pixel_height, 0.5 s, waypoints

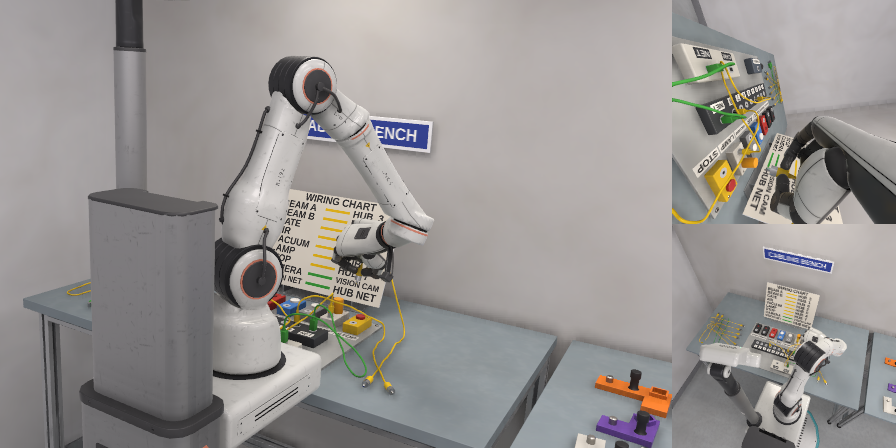R 89 491 1604, 15 71 68, -92 -15 36, 0, tips 25 50 154, 27 79 156, 9 64 88, -14 61 79, -32 60 72. Base. Camera 671, 1 22 97, 100 -6 0

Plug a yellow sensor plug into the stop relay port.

R355282142518481479501t504522488i503480488m500500500r500500500l501500500 B500500500
